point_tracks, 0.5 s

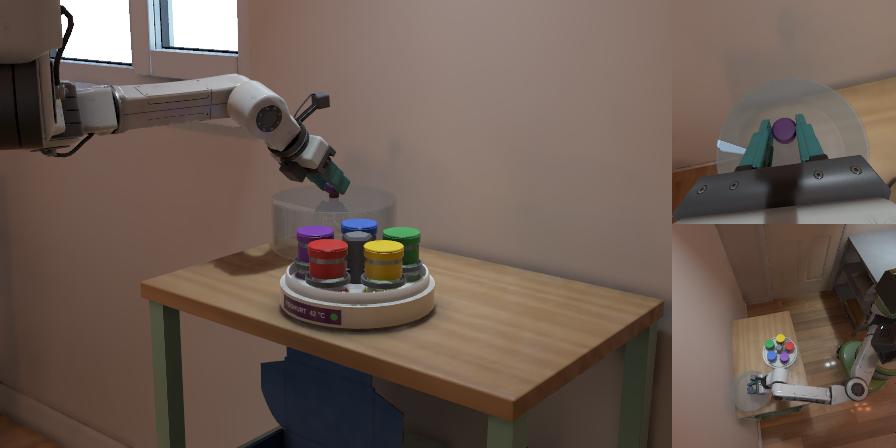R -5 -72 1628, 53 48 70, 73 17 -66, 33. Camera 469, 0 -97 -25
0: (293.8, 144.7, 1.544)
1: (321.0, 179.6, 1.646)
2: (343.1, 183.8, 1.611)

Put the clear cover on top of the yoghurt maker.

0: (294.3, 86.8, 1.490)
1: (324.8, 126.7, 1.588)
2: (342.9, 129.2, 1.561)
